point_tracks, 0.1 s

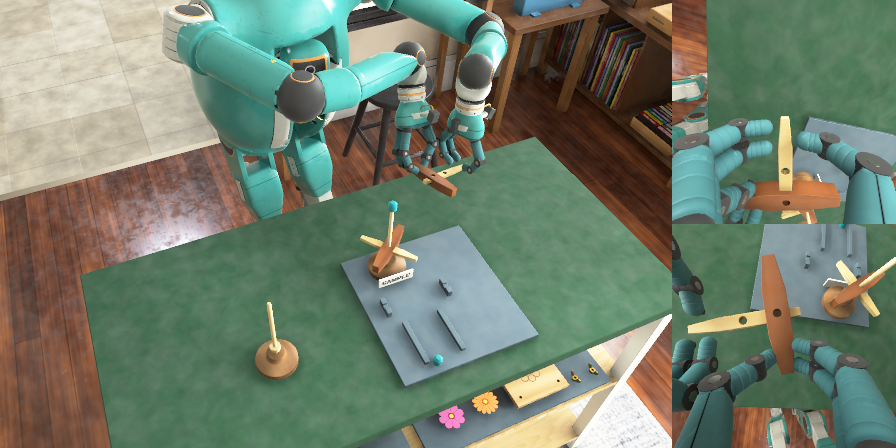R 185 -132 1370, 13 94 32, -85 27 -46, 14, tips 0 -15 144, 12 16 146, -12 16 145. L 281 -132 1391, -2 77 64, 57 53 -63, 22, tips 0 20 130, 12 -19 131, -12 -19 131. Base. Camera 1864, 0 -67 -74
0: (412.4, 111.2, 1.332)
1: (422.8, 162.7, 1.378)
2: (410.9, 166.1, 1.362)
3: (0.000, -0.015, 0.144)
4: (0.012, 0.016, 0.146)
5: (-0.012, 0.016, 0.145)
10: (466.0, 119.3, 1.314)
11: (464.3, 169.8, 1.377)
12: (451.5, 161.0, 1.404)
13: (0.000, 0.020, 0.130)
14: (0.012, -0.019, 0.131)
15: (-0.012, -0.019, 0.131)
base: (0.000, 0.000, 0.000)

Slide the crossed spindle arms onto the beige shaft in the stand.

0: (412.4, 111.1, 1.332)
1: (420.4, 163.3, 1.374)
2: (413.5, 165.3, 1.365)
3: (0.000, 0.000, 0.136)
4: (0.012, 0.002, 0.140)
5: (-0.012, 0.002, 0.140)
10: (472.0, 117.7, 1.325)
11: (470.2, 168.0, 1.388)
12: (457.1, 159.1, 1.415)
13: (0.000, 0.021, 0.130)
